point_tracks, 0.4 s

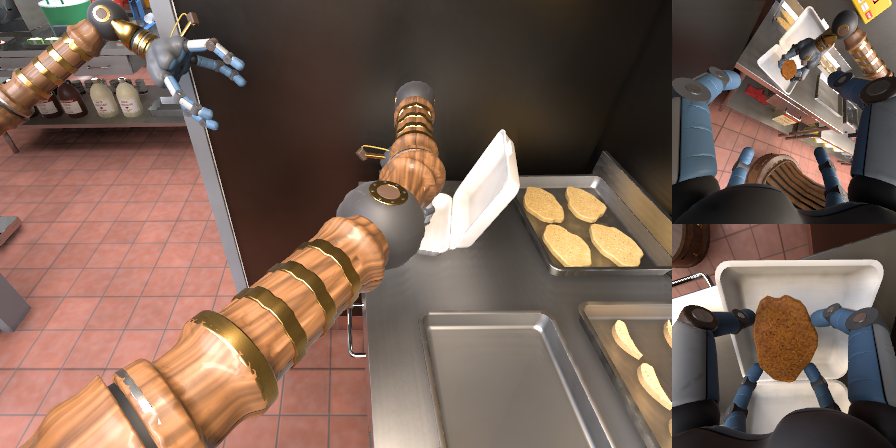R 171 -42 981, 4 73 68, 87 -36 34, 107, tips 0 -65 179, 63 0 178, 0 61 178, -63 0 178. L -262 -300 909, 83 52 21, 51 -56 -65, 160, tips 0 89 179, 89 0 179, 0 -90 179, -90 0 179. Camera 1606, -2 -75 -66
0: (406.7, 167.3, 0.899)
1: (381.8, 215.5, 0.960)
2: (422.5, 197.9, 1.003)
3: (0.000, -0.065, 0.179)
4: (0.063, 0.000, 0.178)
5: (0.000, 0.061, 0.178)
6: (-0.063, 0.000, 0.178)
10: (175.8, 64.0, 0.885)
11: (235.9, 63.0, 0.851)
12: (211.2, 122.7, 0.968)
13: (0.000, 0.089, 0.179)
14: (0.089, 0.000, 0.179)
15: (0.000, -0.090, 0.179)
16: (-0.090, 0.000, 0.179)

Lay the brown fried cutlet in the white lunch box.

0: (404.1, 178.8, 0.926)
1: (382.4, 224.0, 0.989)
2: (417.6, 208.5, 1.027)
3: (0.000, -0.059, 0.178)
4: (0.054, 0.000, 0.177)
5: (0.000, 0.053, 0.177)
6: (-0.055, 0.001, 0.177)
10: (175.9, 64.0, 0.884)
11: (236.1, 62.9, 0.850)
12: (211.3, 122.7, 0.968)
13: (0.000, 0.090, 0.179)
14: (0.090, 0.000, 0.179)
